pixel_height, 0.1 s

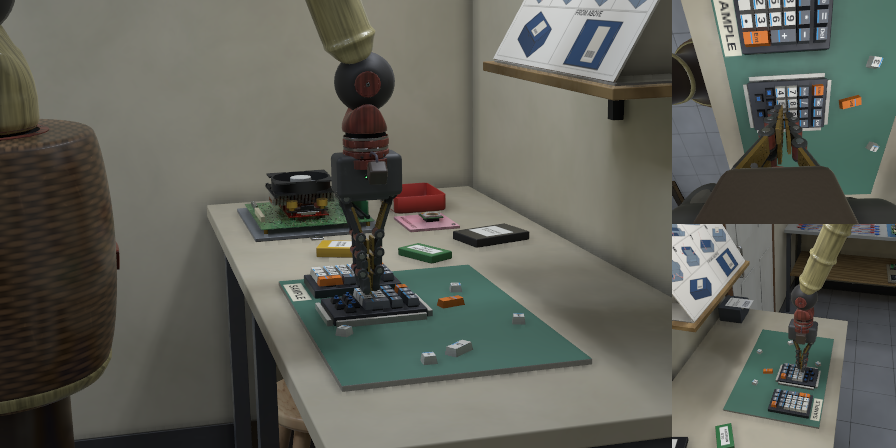R 34 420 1471, 0 100 0, 98 0 20, 2. Base. Camera 483, -1 23 97, 100 3 0

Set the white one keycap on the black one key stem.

R388275068500521499522 B500500500
